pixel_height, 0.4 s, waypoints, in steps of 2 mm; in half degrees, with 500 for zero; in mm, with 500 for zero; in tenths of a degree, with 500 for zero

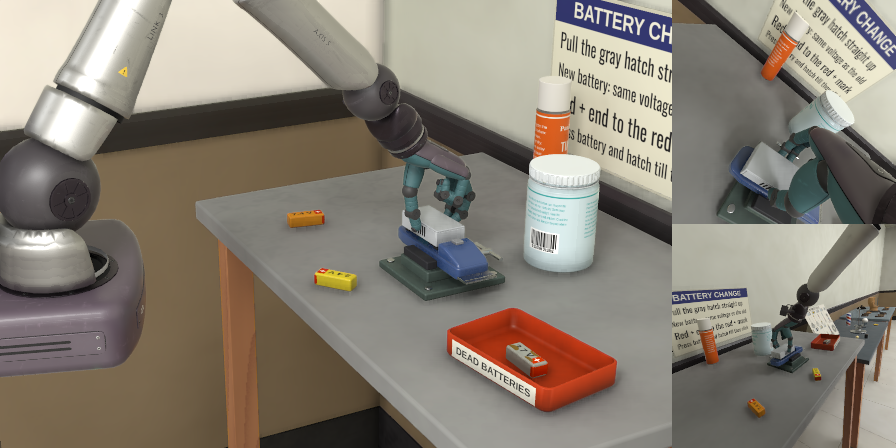R 139 586 1489, 0 100 0, 89 0 45, 41, tips 15 18 124, 24 74 125, 6 74 125, -10 42 56, -22 41 51. Base. Camera 1633, 0 37 93, 100 1 0

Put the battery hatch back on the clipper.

R433222520500500500501t500498500i500502500m500502500r500499500l500500500 B500500500
